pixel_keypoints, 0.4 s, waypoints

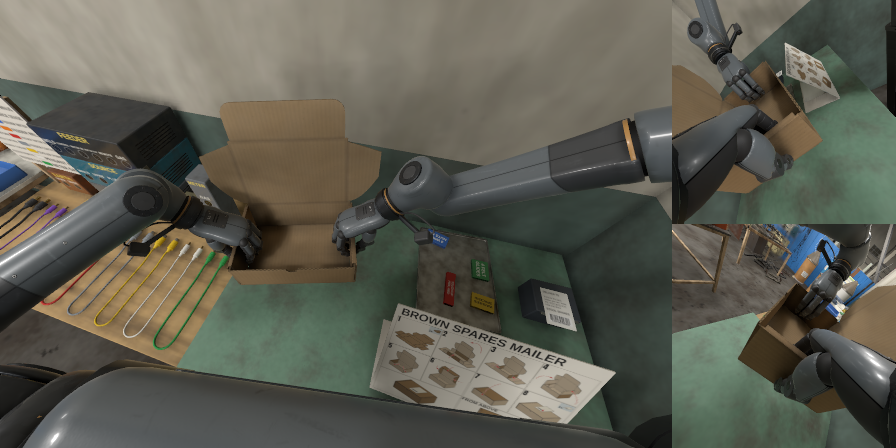R 39 58 559, -3 61 79, -100 -1 -3, 4, tips 17 39 123, 25 59 124, 6 59 125, -14 59 120. L -211 72 548, 3 60 80, -100 3 1, 4, tips 16 -39 122, 25 -59 124, 6 -60 124, -14 -60 120. Base. Camera 1589, 0 -60 -80

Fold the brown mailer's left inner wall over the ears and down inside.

R521487499519536499512536499t504526488i499490496m500492496r500494497 L385499497403546498411546498t504480491i499511495m500505498r500502499 B500500594
